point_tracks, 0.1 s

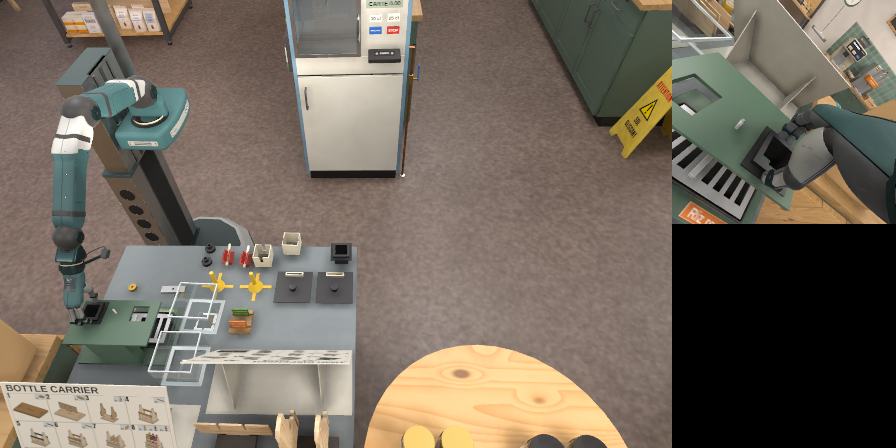R -731 257 1321, 3 65 76, -6 76 -65, 52, tips 15 12 125, 24 79 125, 7 80 125. Base. Camera 2067, -5 -64 -76
0: (69.5, 287.7, 1.230)
1: (94.2, 298.7, 1.345)
2: (84.1, 320.3, 1.298)
3: (0.015, 0.012, 0.125)
4: (0.024, 0.079, 0.125)
5: (0.007, 0.080, 0.125)
base: (0.000, 0.000, 0.000)

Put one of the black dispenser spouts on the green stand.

0: (69.6, 287.8, 1.230)
1: (94.5, 298.4, 1.346)
2: (84.0, 320.8, 1.298)
3: (0.015, 0.010, 0.125)
4: (0.024, 0.082, 0.125)
5: (0.007, 0.082, 0.125)
base: (0.000, 0.000, -0.001)
